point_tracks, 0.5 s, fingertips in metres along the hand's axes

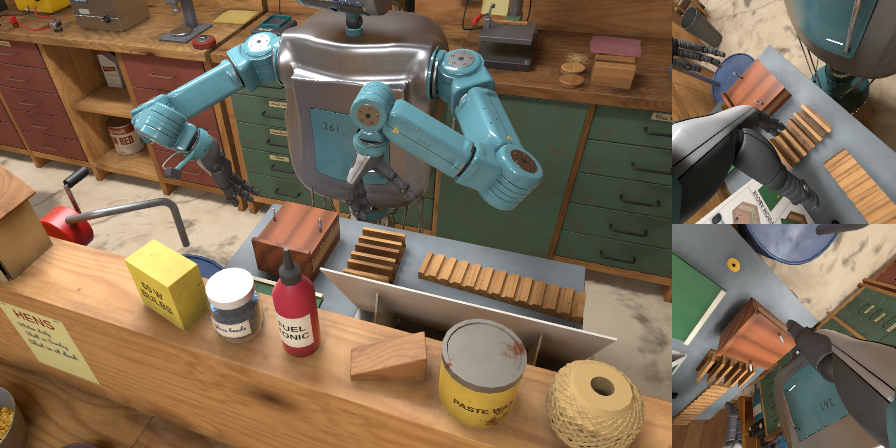R -156 -85 1080, 95 30 3, -12 26 96, 29, tips 55 104 74, 27 144 97, 4 153 102. L 102 -41 1046, 56 76 35, 73 -24 -64, 96, tips 18 11 123, 24 -106 124, 6 -107 126. Base. Camera 835, -6 -76 -64
0: (204.6, 164.6, 1.076)
1: (259.8, 178.2, 1.056)
2: (260.3, 186.2, 1.104)
3 thumb: (0.055, 0.104, 0.074)
4 index: (0.027, 0.144, 0.097)
5 middle: (0.004, 0.153, 0.102)
10: (353.3, 155.0, 1.004)
11: (409.3, 194.7, 1.009)
12: (363.6, 210.3, 1.083)
13 thumb: (0.018, 0.011, 0.123)
14 index: (0.024, -0.106, 0.124)
15 middle: (0.006, -0.107, 0.126)
base: (0.000, 0.000, 0.000)

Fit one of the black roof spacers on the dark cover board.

0: (204.9, 164.6, 1.076)
1: (260.1, 178.2, 1.056)
2: (260.6, 186.2, 1.104)
4 index: (0.027, 0.143, 0.098)
5 middle: (0.004, 0.154, 0.102)
10: (381.6, 180.1, 0.985)
11: (424.2, 225.8, 1.017)
12: (388.6, 231.7, 1.061)
13 thumb: (0.015, -0.012, 0.125)
14 index: (0.024, -0.081, 0.125)
15 middle: (0.006, -0.084, 0.126)
